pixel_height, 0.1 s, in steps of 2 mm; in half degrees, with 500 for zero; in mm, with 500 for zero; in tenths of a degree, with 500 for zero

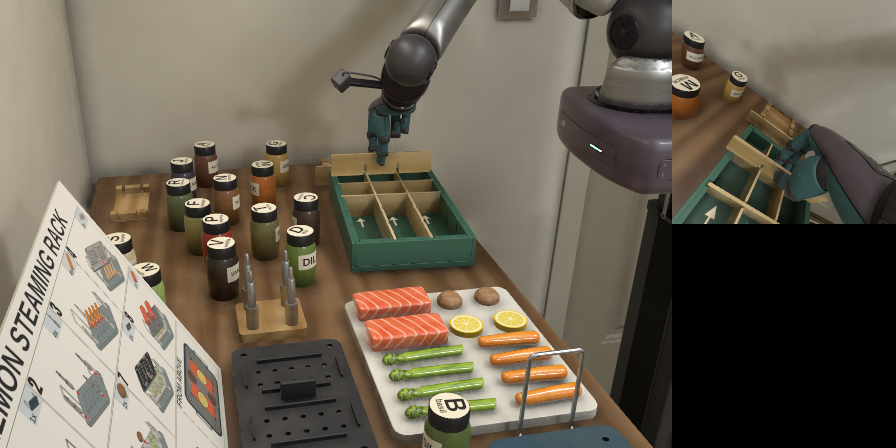R 81 440 1220, -1 100 7, -14 -8 99, 0, tips 15 37 124, 24 52 125, 6 52 125, -10 41 57, -22 41 52. Base. Camera 1408, 0 43 90, 100 -1 0

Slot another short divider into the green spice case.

R391170482500502500501t501510496i499495498m500494497r500501499l500501499
